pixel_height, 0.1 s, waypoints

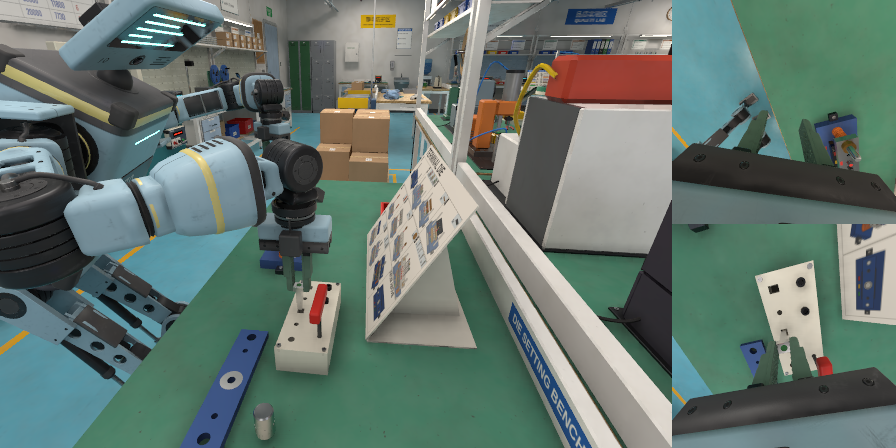R -63 344 506, 1 100 1, 99 -1 -12, 17. L -195 283 1084, 0 100 -1, 80 -1 -60, 45. Base. Camera 449, 0 42 91, 100 0 0

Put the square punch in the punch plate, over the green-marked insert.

R291249139500501500491 L273161167501499500500 B500500500
